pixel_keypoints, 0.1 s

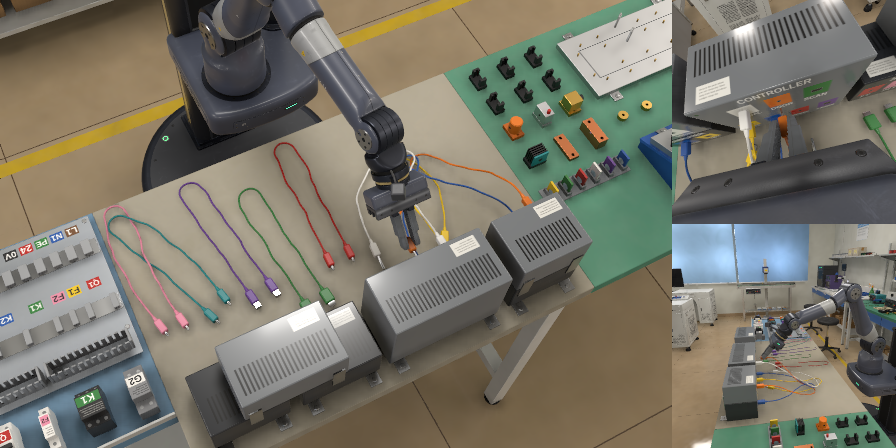R 137 30 1556, 27 87 41, -89 39 -23, 13. Base. Camera 1503, 2 -48 -88

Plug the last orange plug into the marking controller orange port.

R556438500576520499567526501 B500500500
